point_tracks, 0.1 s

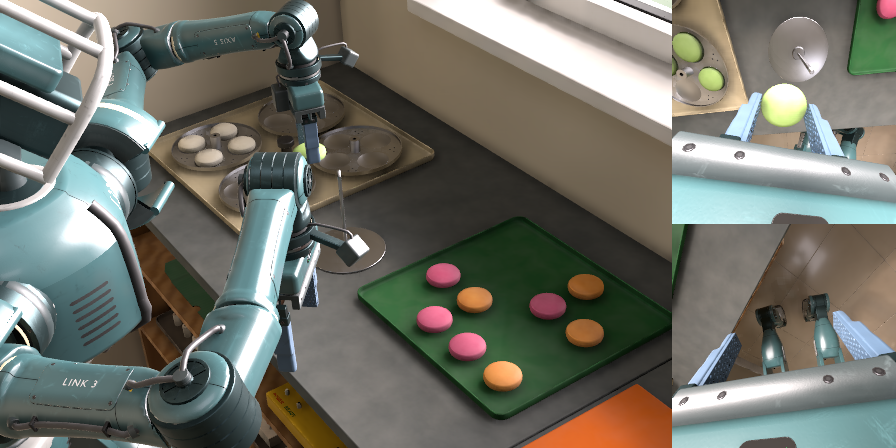R -45 125 1317, 9 83 56, -19 56 -80, 110. L -43 -123 1755, 10 83 54, 23 51 -83, 52. Base. Camera 1824, -9 -83 -55
0: (286.1, 245.4, 1.251)
1: (309.0, 293.9, 1.370)
2: (284.9, 363.3, 1.265)
10: (299.3, 77.4, 1.690)
11: (312.8, 156.0, 1.725)
12: (303.1, 135.6, 1.784)
base: (0.000, 0.000, 0.000)

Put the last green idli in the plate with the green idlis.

0: (286.1, 245.7, 1.251)
1: (309.0, 294.2, 1.370)
2: (285.0, 363.6, 1.265)
10: (282.0, 81.6, 1.734)
11: (296.3, 157.5, 1.771)
12: (285.5, 138.0, 1.828)
